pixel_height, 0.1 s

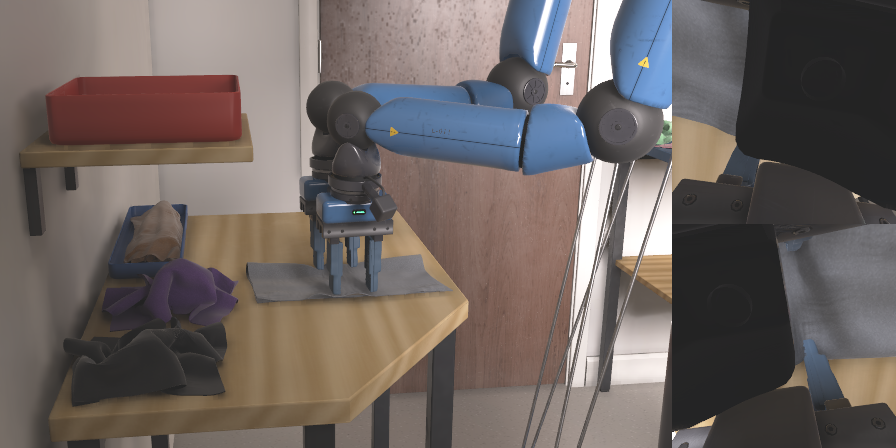R -2 381 1193, 1 100 -5, -98 0 -22, 40. L 23 382 1090, -1 100 5, 98 0 21, 40. Base. Camera 402, 0 27 96, 100 0 0

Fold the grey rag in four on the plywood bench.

R335263012 L352286012 B500500500
